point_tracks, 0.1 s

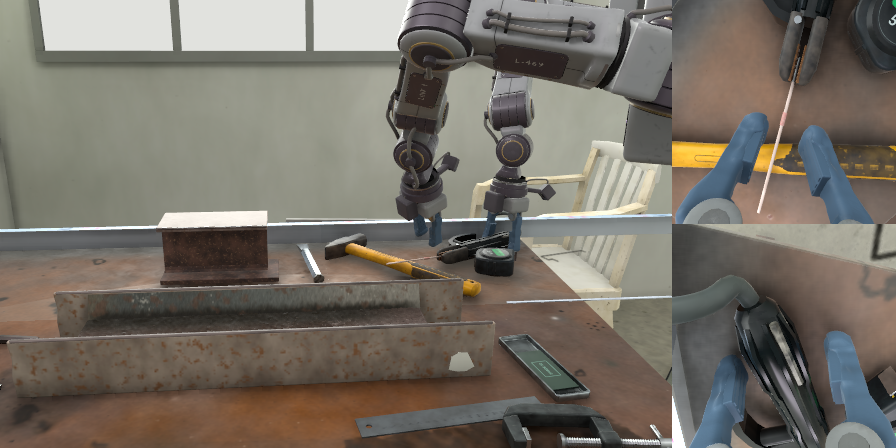R 321 31 1213, -7 96 27, 51 27 -82, 54. L 160 15 1091, 19 76 62, 53 45 -72, 23. Base. Camera 423, 0 -95 -31
0: (509.1, 178.4, 1.181)
1: (486.5, 233.4, 1.244)
2: (514.2, 244.6, 1.183)
10: (419.3, 176.6, 1.016)
11: (434.7, 237.5, 1.076)
12: (419.1, 226.2, 1.106)
base: (0.000, 0.000, 0.000)

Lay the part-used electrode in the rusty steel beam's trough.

0: (508.3, 178.1, 1.181)
1: (482.8, 231.8, 1.252)
2: (516.7, 245.7, 1.176)
10: (419.4, 176.7, 1.016)
11: (434.7, 237.6, 1.076)
12: (419.2, 226.4, 1.106)
